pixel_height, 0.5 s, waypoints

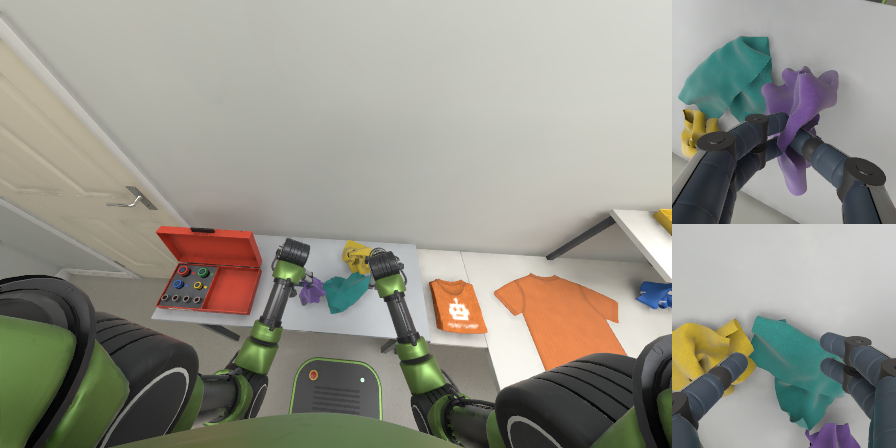R 145 809 346, 0 100 -1, -14 -1 -99, 60, tips 0 -39 145, 12 37 147, -12 38 147. L -111 803 312, 33 94 3, -94 34 -9, 0, tips 0 10 146, 12 -4 147, -12 -4 147. Base. Camera 941, 0 81 59, 100 0 0

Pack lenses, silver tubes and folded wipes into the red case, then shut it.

R373275132500500500501t500500500i500500500m500500500 L304282147500500496500t500478488i500517491m500516492 B500500500
